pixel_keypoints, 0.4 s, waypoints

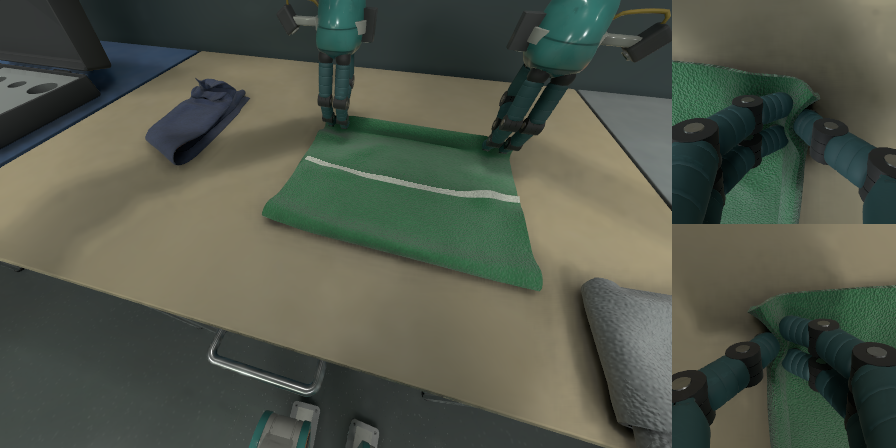R 235 -122 322, -1 64 77, -30 73 -61, 0, tips 0 -11 147, 12 5 147, -12 5 147. L 5 -176 369, -2 64 77, 29 -73 62, 0, tips 0 14 146, 12 -3 146, -12 -4 147. Base. Head 15 54. Camera 371, 0 -59 -81

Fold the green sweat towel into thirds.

R756164366672350410675361406t500525486i500482490m500480490 L501154391501318417497324423t500476487i500515492m500517490 E500500
